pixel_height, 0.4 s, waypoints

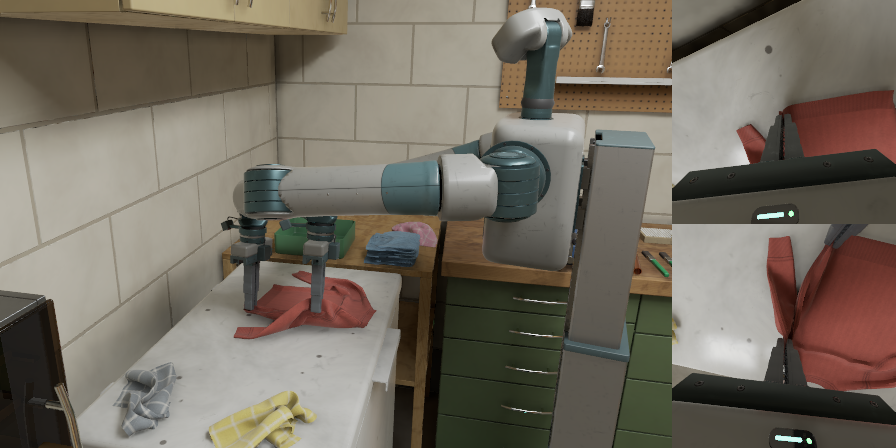R -42 590 1203, -5 99 -12, 22 13 97, 3. L -215 629 1295, -5 99 -12, 38 13 91, 4. Base. Camera 665, 0 30 95, 100 -1 0

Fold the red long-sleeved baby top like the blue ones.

R322294085488525500497 L252299040489503504499 B500500500
